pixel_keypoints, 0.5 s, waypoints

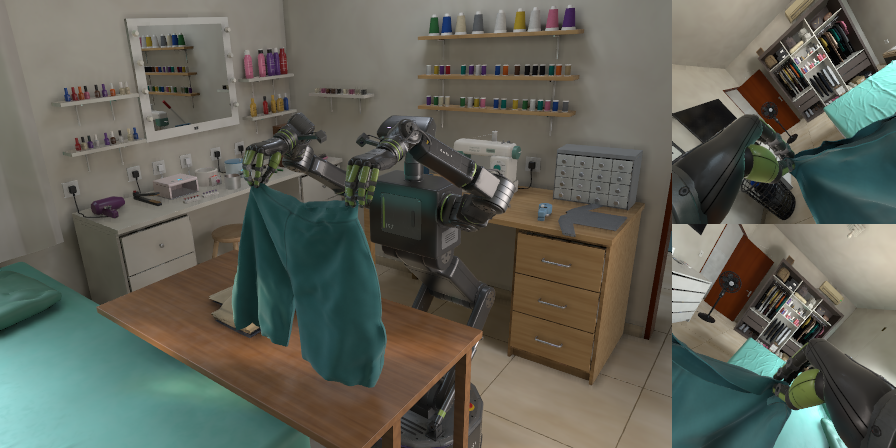R -202 -105 1354, -29 95 -10, -56 -25 -79, 1, tips 17 36 124, 23 52 126, 4 54 124, -12 44 120, -27 49 110. L 36 -52 1172, -29 95 -9, 55 24 80, 0, tips 16 -37 125, 22 -50 125, 8 -50 127, -13 -47 121, -28 -49 109. Base. Camera 1644, -5 -94 -34

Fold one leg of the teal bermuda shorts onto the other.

R435372500422438498419435502t502528487i496480491m500495497r500500500l500501500 L531388500t503468485i497517492m497511495r500500500l500500500 B500500500
